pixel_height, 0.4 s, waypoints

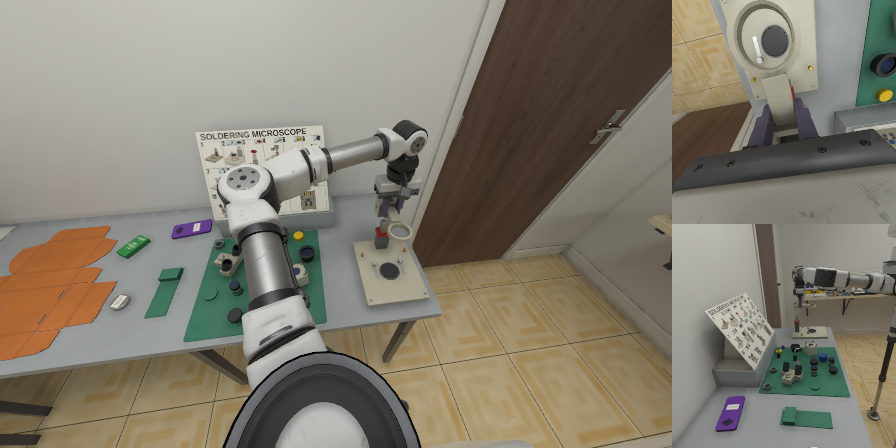R 163 451 491, 0 100 -1, -99 0 -17, 28. Base. Camera 671, 0 72 70, 100 0 0

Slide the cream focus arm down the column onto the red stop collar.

R391214206500504500472 B500500500
